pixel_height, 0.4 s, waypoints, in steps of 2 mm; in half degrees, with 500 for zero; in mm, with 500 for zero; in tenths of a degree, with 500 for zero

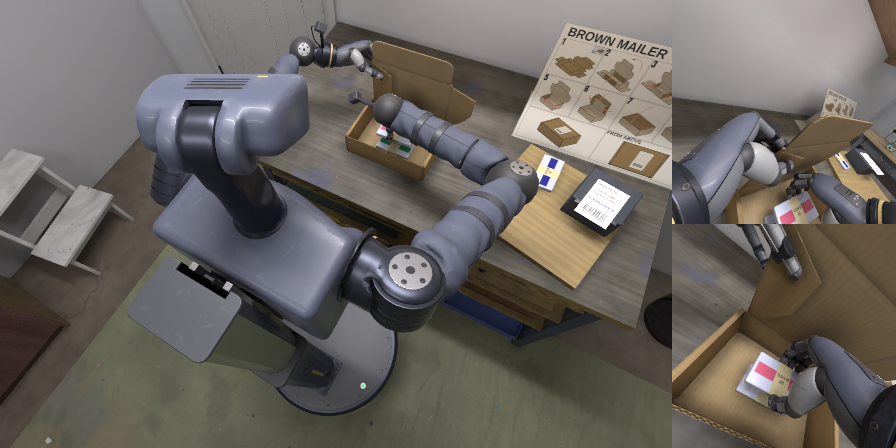R 83 847 689, -5 100 2, 51 1 86, 50, tips 15 14 124, 21 79 125, 4 79 125, -12 79 122, -28 76 109. L 52 725 792, 73 38 -57, -62 1 -79, 2, tips 11 -31 124, 19 -49 125, 5 -49 125, -12 -50 120, -27 -49 109. Base. Camera 1722, -10 90 42, 99 11 0

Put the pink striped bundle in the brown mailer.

R394138416502500503486t500521496i500488498m500494499r500497500l500500500 L383071497500500500498t497475490i501513494m500512493r500500500l500500500 B500500500
